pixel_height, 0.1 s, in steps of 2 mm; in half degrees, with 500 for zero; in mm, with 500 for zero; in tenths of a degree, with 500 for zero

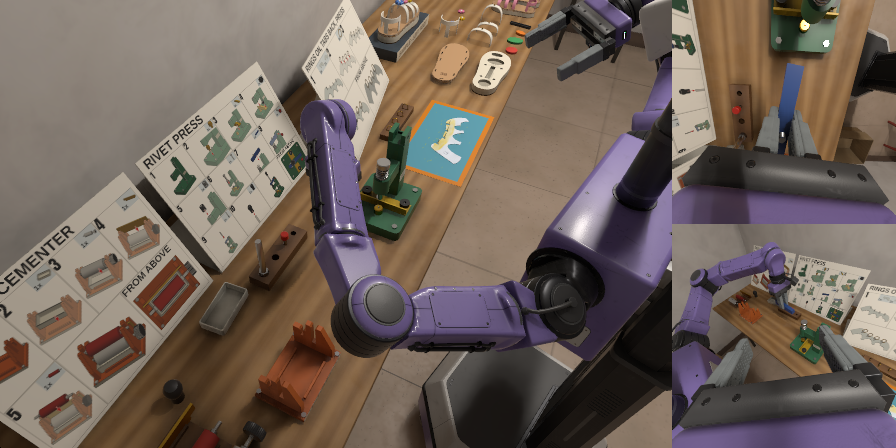R 378 444 791, -85 46 -24, -30 -6 95, 94. L 5 702 679, 7 99 11, 83 0 -56, 18. Base. Camera 1649, 0 75 66, 100 0 0

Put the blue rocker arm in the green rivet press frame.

R547053603 L352172492500495500490 B500500500
